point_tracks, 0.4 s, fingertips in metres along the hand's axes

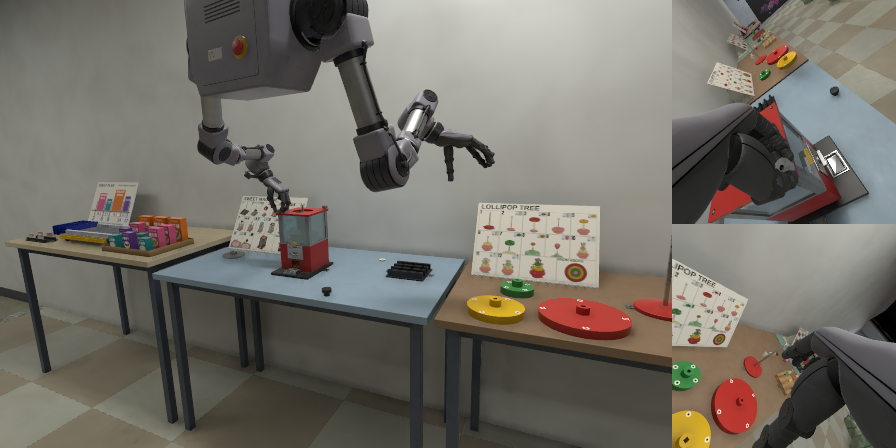R 390 -157 1173, 37 93 -2, 93 -37 10, 96, tips 15 -12 123, 26 105 124, 5 106 125, -16 106 122, -40 102 103. L -239 -59 1661, 3 98 20, -92 -5 40, 13, tips 15 -34 123, 22 -60 124, 5 -64 124, -12 -43 56, -28 -40 51. Base. Camera 524, -4 -98 -20
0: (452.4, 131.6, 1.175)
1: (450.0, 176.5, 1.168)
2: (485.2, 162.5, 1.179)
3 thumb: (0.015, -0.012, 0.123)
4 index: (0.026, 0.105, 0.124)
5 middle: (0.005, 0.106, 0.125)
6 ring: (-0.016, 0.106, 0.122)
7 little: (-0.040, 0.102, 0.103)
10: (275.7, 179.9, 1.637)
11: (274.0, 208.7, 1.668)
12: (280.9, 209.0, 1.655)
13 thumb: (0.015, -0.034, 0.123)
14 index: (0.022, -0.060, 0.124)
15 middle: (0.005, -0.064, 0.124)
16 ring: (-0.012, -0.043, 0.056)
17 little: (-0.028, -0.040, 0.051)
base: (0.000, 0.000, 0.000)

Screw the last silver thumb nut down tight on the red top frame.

0: (452.5, 131.4, 1.176)
1: (450.1, 176.2, 1.168)
2: (485.4, 162.2, 1.179)
10: (276.8, 179.6, 1.640)
11: (276.8, 208.3, 1.670)
12: (280.7, 208.5, 1.660)
13 thumb: (0.013, -0.060, 0.111)
14 index: (0.021, -0.049, 0.120)
15 middle: (0.005, -0.048, 0.117)
16 ring: (-0.012, -0.042, 0.056)
17 little: (-0.027, -0.040, 0.051)
